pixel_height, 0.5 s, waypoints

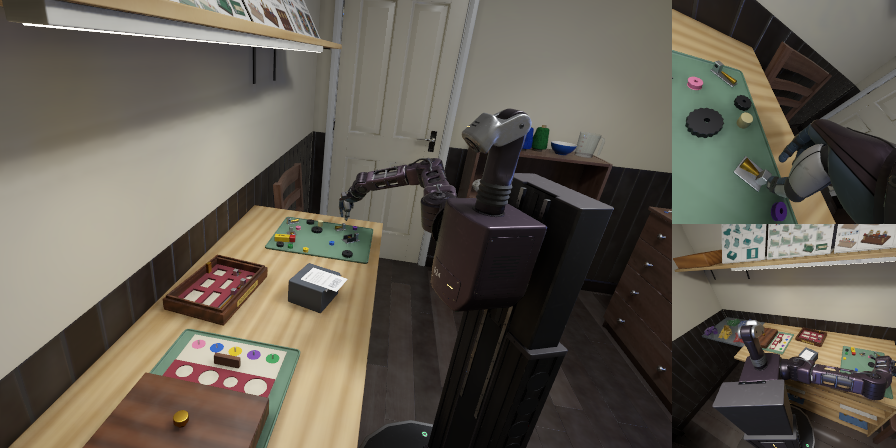R 85 606 1449, 0 100 0, -45 0 89, 12, tips 13 22 104, 13 57 106, 5 36 62, -9 34 55, -18 33 50. Base. Camera 669, 3 41 91, 100 -8 0

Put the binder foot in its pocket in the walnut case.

R342223028500500500493t500503499i501495500m500500500r500500500l500500500
